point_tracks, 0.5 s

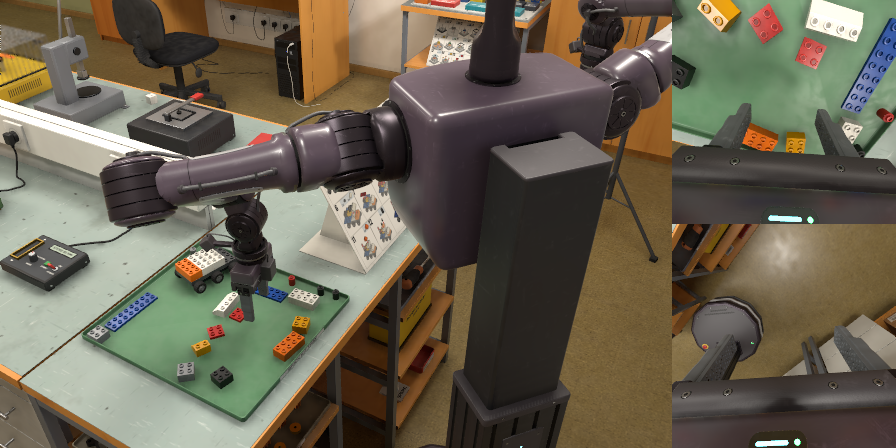R 579 -245 1494, 3 82 57, 95 -20 25, 110. L -165 162 1326, 2 82 57, 27 -56 79, 71. Base. Camera 970, -3 -82 -57
0: (593.6, 68.5, 1.426)
1: (559.3, 122.4, 1.478)
2: (606.6, 113.3, 1.511)
10: (250.1, 255.6, 1.257)
11: (263.2, 287.3, 1.362)
12: (247.2, 316.1, 1.290)
base: (0.000, 0.000, 0.000)

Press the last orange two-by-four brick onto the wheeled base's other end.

0: (593.7, 68.5, 1.426)
1: (559.3, 122.4, 1.478)
2: (606.6, 113.4, 1.511)
10: (281.0, 286.3, 1.229)
11: (299.3, 318.9, 1.327)
12: (270.1, 344.9, 1.268)
